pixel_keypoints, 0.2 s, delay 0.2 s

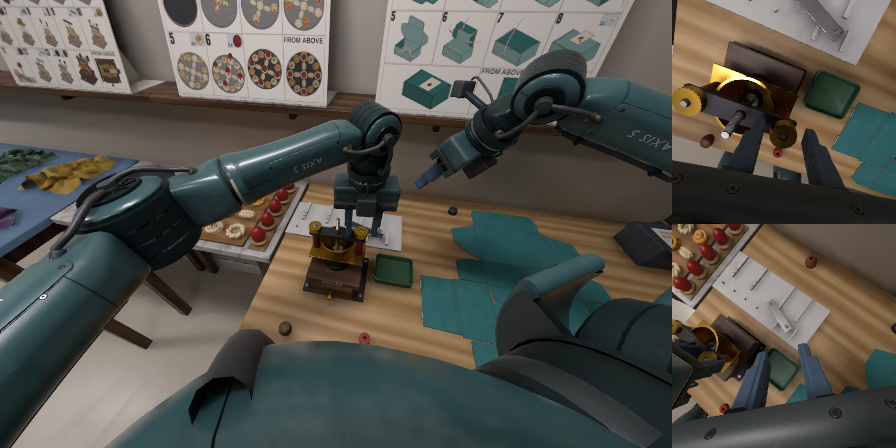R 185 -92 450, -30 32 90, 80 -43 42, 32. L 53 11 467, 0 70 72, 100 5 -5, 41. Base. Head -20 46. Camera 531, 0 -70 -72

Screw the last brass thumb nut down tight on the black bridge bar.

L530437498529508501520507496 B500500500 E500500
